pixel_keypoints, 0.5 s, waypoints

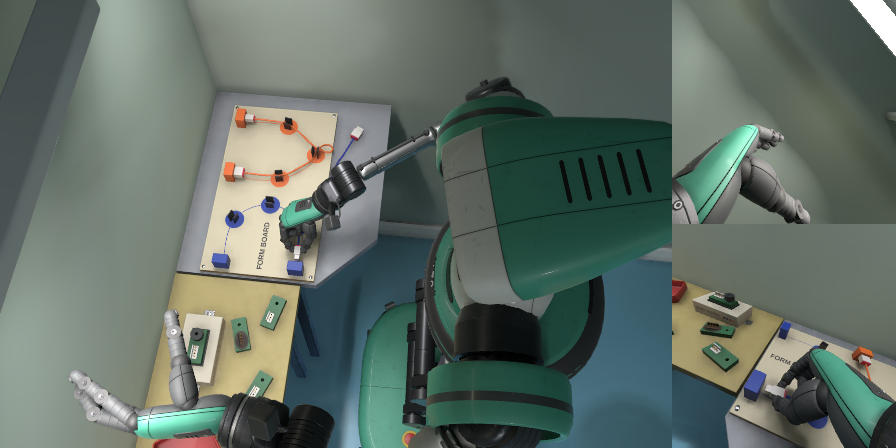R -85 52 1509, -2 72 70, -99 -10 7, 2, tips 16 35 124, 17 58 125, 6 45 62, -10 43 56, -22 42 51. L -232 140 757, -58 -74 34, 81 -54 20, 96, tips 15 12 123, 21 -106 124, 4 -106 125, -13 -107 122, -28 -104 102. Base. Camera 1440, -4 -40 -91

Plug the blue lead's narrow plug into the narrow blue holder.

R460477499464536499457536499t502515495i502484494m500500500r500500500l501499500 L346823499337642499246732499 B500500501
